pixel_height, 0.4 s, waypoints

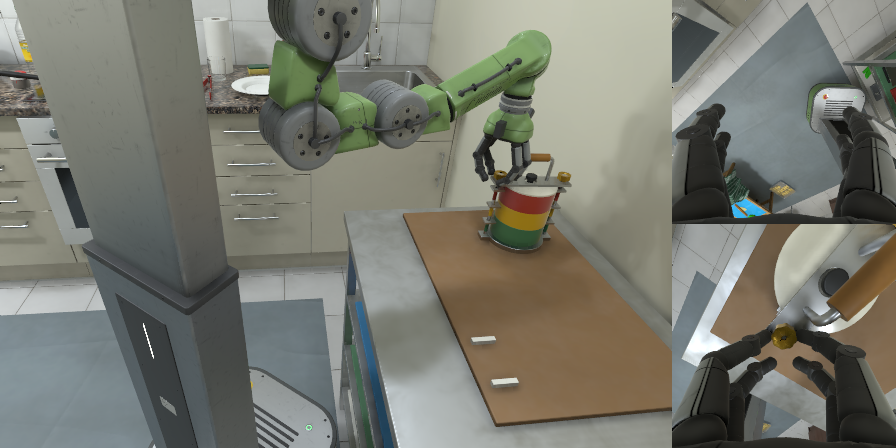R 367 441 866, 0 100 0, 71 0 -71, 25, tips 18 -21 146, 18 21 147, -18 18 146, -18 -17 147. L -450 433 1236, 0 100 0, 83 0 -55, 126, tips 18 74 147, 18 -74 147, -18 -74 147, -18 74 147. Base. Camera 629, 2 56 83, 100 -3 0

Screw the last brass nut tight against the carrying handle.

R493173187500559500480t500512497i500483495m500486495r500515495 L174105196 B500500501
